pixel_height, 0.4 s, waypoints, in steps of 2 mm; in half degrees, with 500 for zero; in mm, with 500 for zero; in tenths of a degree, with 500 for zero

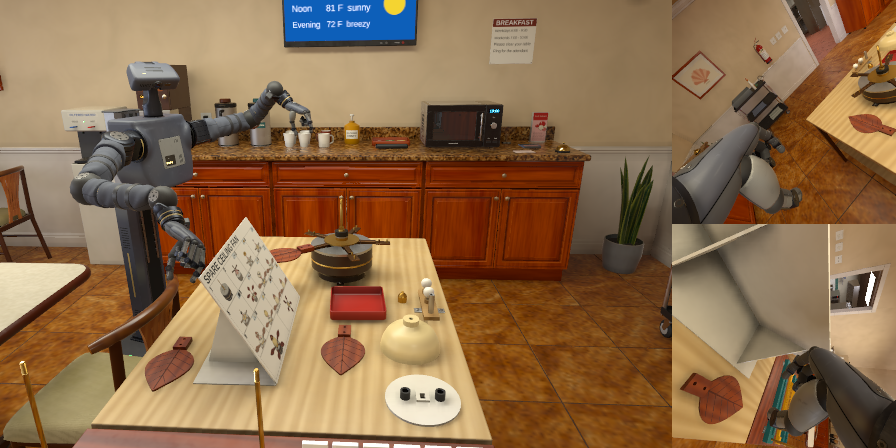R -384 482 1044, -15 76 -63, 97 0 -24, 30, tips 15 16 124, 15 78 125, 6 44 75, -10 40 66, -21 39 59. L -145 260 2041, 16 98 -6, -92 18 35, 37, tips 15 -11 124, 15 -82 125, 7 -43 74, -10 -40 66, -22 -39 60. Base. Camera 1437, 0 32 95, 100 1 0

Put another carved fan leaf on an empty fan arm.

R180331405477480504501t500500500i500500500m500500500r500500500l500500500 L302131588500500500501t500500500i500500500m500500500r500500500l500500500 B500500500
